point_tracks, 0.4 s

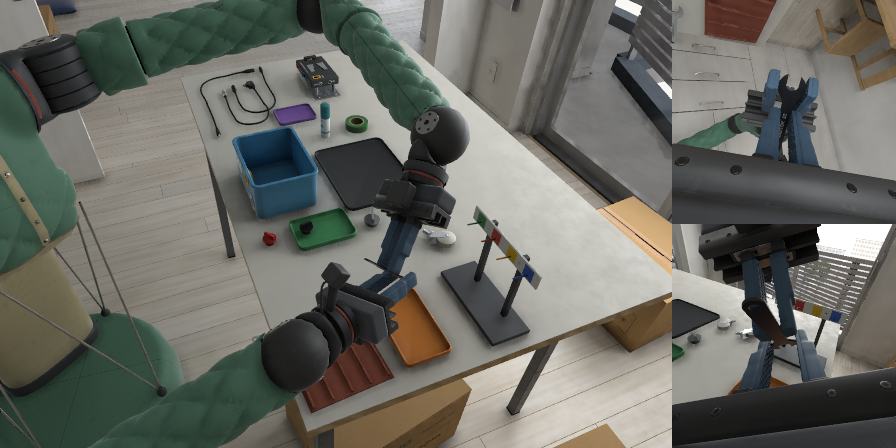R 95 81 753, 71 -40 58, 68 17 -71, 27. L 79 57 733, -38 92 -14, 67 17 -72, 11. Camera 767, 0 -72 -69
0: (342.5, 318.2, 0.684)
1: (386.9, 273.7, 0.770)
2: (410.8, 281.3, 0.737)
10: (418.3, 187.7, 0.750)
11: (397.3, 264.8, 0.722)
12: (381.4, 260.1, 0.744)

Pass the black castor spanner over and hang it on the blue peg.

0: (341.4, 316.8, 0.683)
1: (392.5, 274.4, 0.760)
2: (403.1, 277.8, 0.745)
10: (418.1, 187.7, 0.751)
11: (404.6, 266.8, 0.714)
12: (375.8, 258.6, 0.754)
